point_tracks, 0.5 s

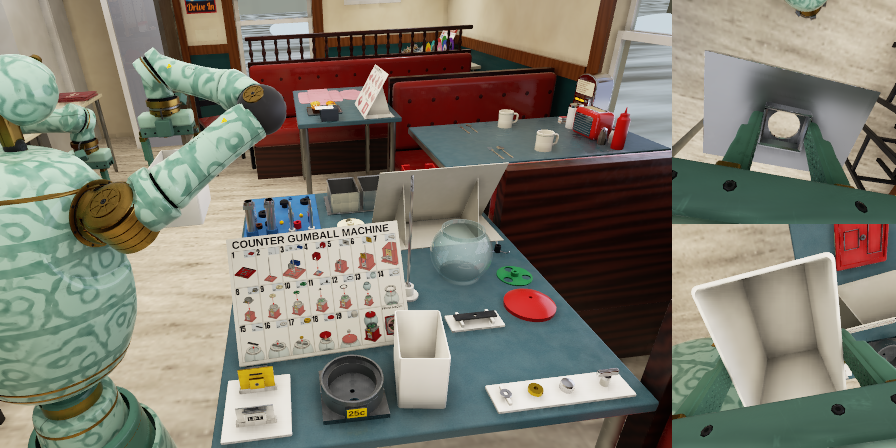R -371 -139 1055, 5 89 46, 99 -10 9, 100. L -694 -97 1326, 4 89 46, -99 8 -7, 43. Base. Camera 778, -4 -89 -46
0: (164.3, 111.7, 0.999)
1: (149.3, 165.4, 1.049)
2: (201.8, 161.0, 1.060)
10: (86.0, 150.4, 1.271)
11: (87.0, 190.6, 1.324)
12: (109.1, 188.9, 1.329)
base: (0.000, 0.000, 0.000)

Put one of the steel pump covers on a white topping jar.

0: (163.8, 111.3, 0.998)
1: (151.1, 164.9, 1.049)
2: (199.2, 160.8, 1.058)
10: (85.7, 150.2, 1.271)
11: (88.5, 190.3, 1.324)
12: (107.1, 188.9, 1.328)
base: (0.065, 0.014, 0.000)
